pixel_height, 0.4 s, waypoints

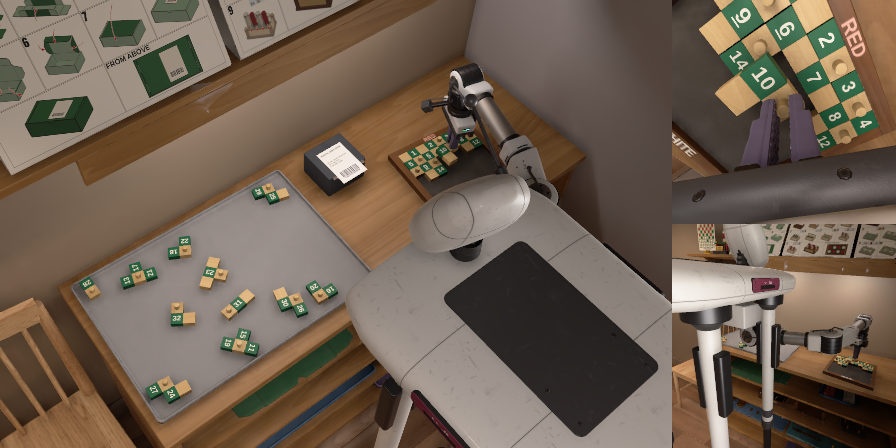R 344 1512 1324, 0 100 -1, -24 0 97, 11. Base. Camera 1593, 2 82 57, 100 -3 0

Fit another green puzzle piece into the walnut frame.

R454142070500503500489 B500500500
